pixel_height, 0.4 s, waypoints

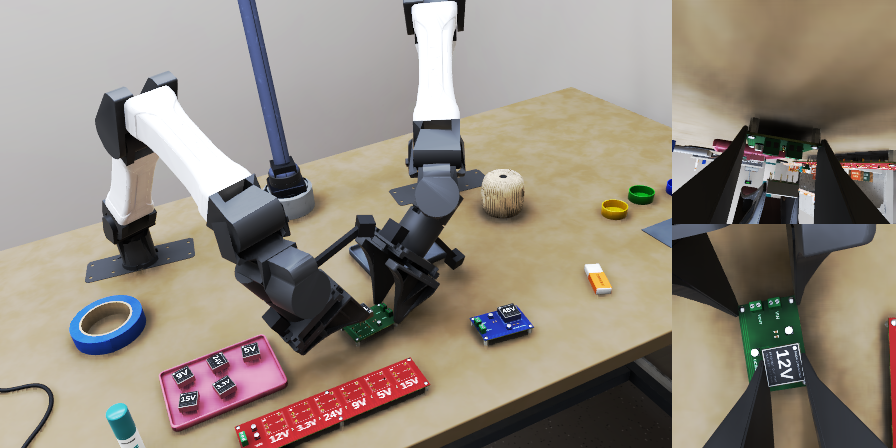R -35 565 654, 43 87 25, 53 -2 -85, 24. L 12 601 693, -63 67 -40, 52 -1 -85, 49. Camera 619, -6 54 84, 99 12 0

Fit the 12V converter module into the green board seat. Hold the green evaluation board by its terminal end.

R357314043500502500490 L389306018500500500490
